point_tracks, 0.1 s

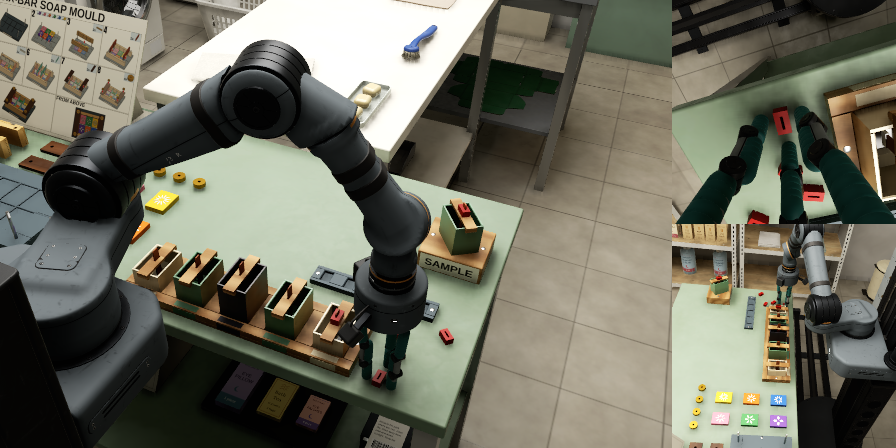R 72 227 1040, -2 77 64, -100 1 -5, 32. Base. Camera 847, 3 -77 -63
0: (386.6, 316.6, 0.963)
1: (397.8, 369.2, 1.041)
2: (364.5, 369.9, 1.038)
base: (0.000, 0.000, 0.000)

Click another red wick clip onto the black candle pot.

0: (386.6, 316.7, 0.964)
1: (387.7, 369.5, 1.040)
2: (374.8, 369.7, 1.039)
